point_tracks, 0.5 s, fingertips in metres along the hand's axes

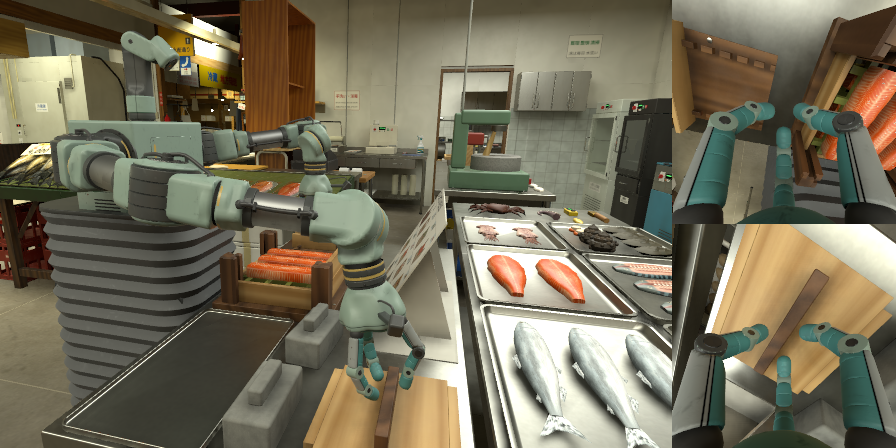R 71 229 593, 19 97 13, -95 15 27, 40, tips 0 -28 147, 24 14 147, -24 14 147. L -57 4 1181, 1 97 23, 52 19 -83, 25, tips 0 21 147, 18 -10 147, -17 -10 146. Base. Camera 427, 1 -97 -24
0: (369.1, 301.4, 0.578)
1: (404.0, 378.2, 0.585)
2: (363.7, 380.0, 0.601)
3 thumb: (0.000, -0.028, 0.147)
4 index: (0.024, 0.014, 0.147)
5 middle: (-0.024, 0.014, 0.147)
10: (314.4, 183.2, 1.154)
11: (319.0, 225.7, 1.163)
12: (311.7, 222.8, 1.200)
13 thumb: (0.000, 0.021, 0.147)
14 index: (0.018, -0.010, 0.147)
15 middle: (-0.017, -0.010, 0.146)
base: (0.000, 0.000, 0.000)

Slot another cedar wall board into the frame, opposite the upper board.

0: (369.1, 301.0, 0.578)
1: (404.1, 377.8, 0.585)
2: (363.5, 379.6, 0.602)
4 index: (0.025, 0.014, 0.147)
5 middle: (-0.025, 0.014, 0.147)
10: (316.5, 181.7, 1.277)
11: (317.4, 220.4, 1.283)
12: (316.1, 217.4, 1.326)
13 thumb: (0.000, 0.020, 0.146)
